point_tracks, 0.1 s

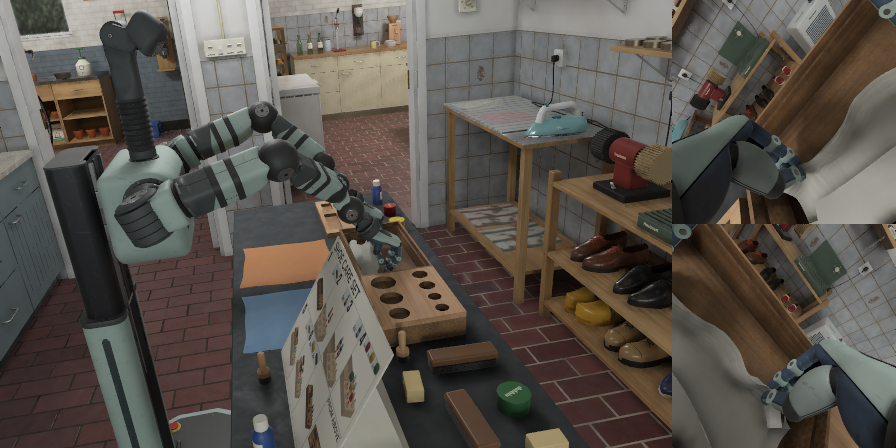R 143 107 1471, 8 92 39, 98 -14 13, 0, tips 14 23 104, 17 34 102, 4 35 103, -11 39 103. L 115 40 1631, 8 92 38, -98 13 -12, 0, tips 13 -23 104, 17 -34 102, 4 -32 102, -11 -38 102. Base. Camera 728, -8 -92 -39
0: (386.3, 222.0, 1.424)
1: (384.4, 263.3, 1.470)
2: (391.6, 262.2, 1.472)
3: (0.014, 0.023, 0.104)
4: (0.017, 0.034, 0.102)
5: (0.004, 0.035, 0.103)
6: (-0.011, 0.039, 0.103)
10: (371.1, 198.9, 1.586)
11: (370.0, 236.9, 1.630)
12: (376.5, 236.0, 1.633)
13: (0.013, -0.023, 0.104)
14: (0.017, -0.034, 0.102)
15: (0.004, -0.032, 0.102)
16: (-0.011, -0.038, 0.102)
base: (0.000, 0.000, 0.000)

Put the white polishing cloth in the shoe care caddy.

0: (388.2, 223.2, 1.426)
1: (386.4, 264.4, 1.472)
2: (393.5, 263.3, 1.475)
3: (0.017, 0.053, 0.090)
4: (0.015, 0.020, 0.094)
5: (0.004, 0.030, 0.099)
10: (373.0, 200.2, 1.588)
11: (371.8, 238.1, 1.633)
12: (378.3, 237.2, 1.635)
13: (0.016, -0.052, 0.090)
14: (0.014, -0.021, 0.094)
15: (0.005, -0.028, 0.100)
